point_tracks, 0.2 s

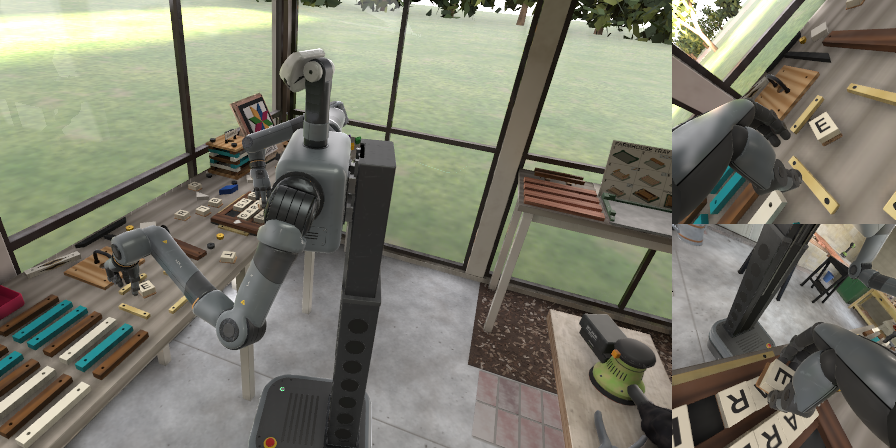R -287 -88 1705, -7 85 52, 29 51 -81, 35, tips 17 20 123, 26 72 124, 6 71 124, -13 42 57. L -592 177 1207, -7 86 50, 76 38 -53, 45, tips 17 -16 124, 26 -77 125, 6 -78 125, -13 -40 67. Base. Camera 1744, 8 -86 -51
0: (263.5, 174.3, 1.643)
1: (263.1, 198.2, 1.727)
2: (265.2, 204.6, 1.683)
3: (0.017, 0.020, 0.123)
4: (0.026, 0.072, 0.124)
5: (0.006, 0.071, 0.124)
6: (-0.013, 0.042, 0.057)
10: (120.7, 250.1, 1.147)
11: (134.1, 289.9, 1.190)
12: (122.8, 279.7, 1.224)
13: (0.017, -0.016, 0.124)
14: (0.026, -0.077, 0.125)
15: (0.006, -0.078, 0.125)
16: (-0.013, -0.040, 0.067)
base: (0.000, 0.000, 0.000)

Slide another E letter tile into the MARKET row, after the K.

0: (269.4, 170.5, 1.683)
1: (269.9, 194.7, 1.762)
2: (269.9, 199.3, 1.728)
3: (0.019, 0.039, 0.119)
4: (0.025, 0.062, 0.122)
5: (0.006, 0.062, 0.121)
6: (-0.013, 0.043, 0.056)
10: (120.7, 249.9, 1.147)
11: (134.1, 289.8, 1.190)
12: (122.8, 279.6, 1.224)
15: (0.006, -0.077, 0.125)
